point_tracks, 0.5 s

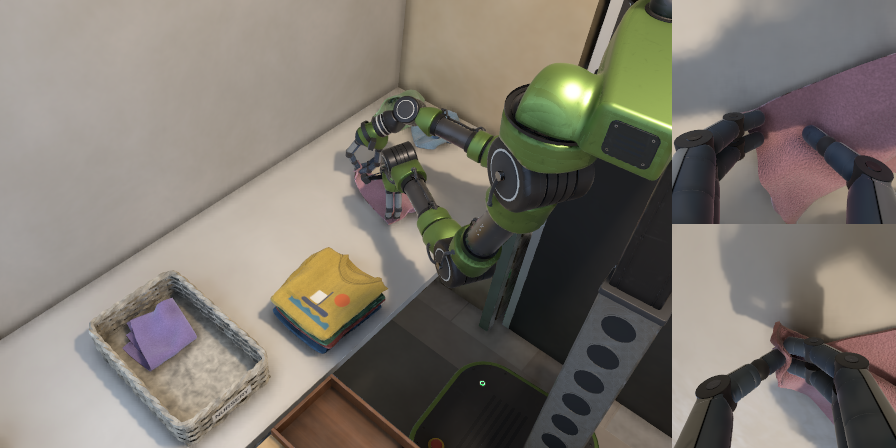R 68 -163 1811, -27 66 70, 96 22 16, 0, tips 0 -7 142, 12 8 144, -12 8 144. L 149 -45 1735, 0 71 70, -6 -70 71, 36, tips 0 27 145, 12 -27 146, -12 -27 146. Base. Camera 2050, 1 -70 -72
0: (371.7, 133.7, 1.727)
1: (355.5, 165.0, 1.809)
2: (362.2, 166.7, 1.812)
3: (0.000, -0.007, 0.142)
4: (0.012, 0.008, 0.144)
5: (-0.012, 0.008, 0.144)
10: (392.2, 173.0, 1.651)
11: (388.1, 199.8, 1.755)
12: (390.7, 213.8, 1.715)
13: (0.000, 0.027, 0.145)
14: (0.012, -0.027, 0.146)
15: (-0.012, -0.027, 0.146)
base: (0.000, 0.000, 0.000)

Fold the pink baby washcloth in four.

0: (371.7, 133.7, 1.727)
1: (355.4, 165.0, 1.809)
2: (362.1, 166.7, 1.813)
3: (0.000, 0.015, 0.128)
4: (0.012, -0.010, 0.135)
5: (-0.012, -0.011, 0.135)
10: (392.0, 174.1, 1.654)
11: (388.5, 204.4, 1.748)
12: (389.9, 212.0, 1.726)
13: (0.000, 0.014, 0.143)
14: (0.012, -0.015, 0.145)
15: (-0.012, -0.015, 0.144)
base: (0.000, 0.000, -0.001)
